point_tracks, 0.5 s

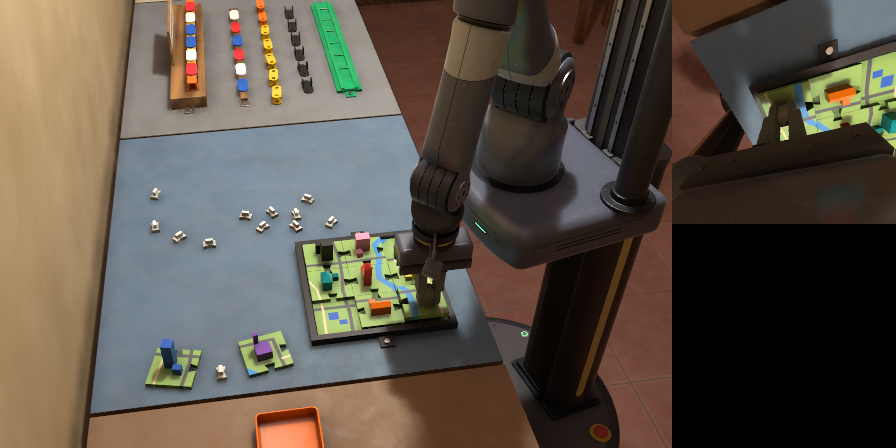R 147 114 1220, 0 77 64, -99 10 -11, 13. Base. Camera 1768, -1 -76 -64
0: (433.2, 237.9, 1.142)
1: (437.5, 293.6, 1.221)
2: (417.2, 295.9, 1.218)
base: (0.000, 0.000, 0.000)

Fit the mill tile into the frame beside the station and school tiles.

0: (432.6, 241.1, 1.148)
1: (432.8, 296.7, 1.227)
2: (420.7, 298.1, 1.224)
